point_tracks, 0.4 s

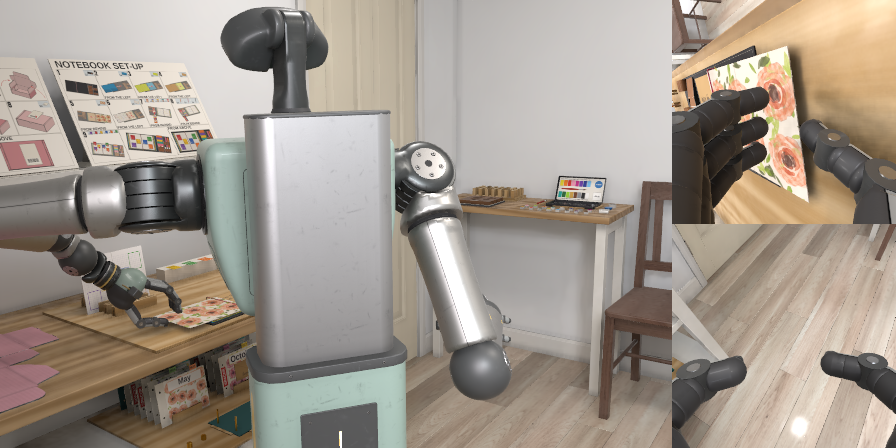R 324 265 1626, 12 36 93, 99 0 -13, 48, tips 0 -34 129, 23 103 129, 0 32 131, -23 100 131. L -380 201 1460, 68 56 48, -55 82 -19, 22, tips 0 21 145, 23 -19 146, 0 -19 146, -23 -19 146. Base. Camera 1300, -3 -98 -19
0: (467.2, 318.2, 1.515)
1: (450.4, 328.5, 1.631)
2: (477.9, 329.0, 1.622)
3: (0.000, -0.034, 0.129)
4: (0.023, 0.103, 0.129)
5: (0.000, 0.032, 0.131)
6: (-0.023, 0.100, 0.131)
10: (122.2, 284.7, 1.403)
11: (160.9, 320.1, 1.457)
12: (172.0, 304.3, 1.464)
13: (0.000, 0.021, 0.145)
14: (0.023, -0.019, 0.146)
15: (0.000, -0.019, 0.146)
16: (-0.023, -0.019, 0.146)
base: (0.000, 0.000, 0.000)

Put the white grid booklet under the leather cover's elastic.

0: (467.2, 318.2, 1.515)
1: (450.4, 328.5, 1.631)
2: (478.0, 329.1, 1.622)
5: (0.000, 0.032, 0.130)
6: (-0.023, 0.103, 0.128)
10: (130.3, 283.4, 1.415)
11: (168.4, 318.5, 1.469)
12: (179.4, 302.8, 1.477)
13: (0.000, 0.022, 0.145)
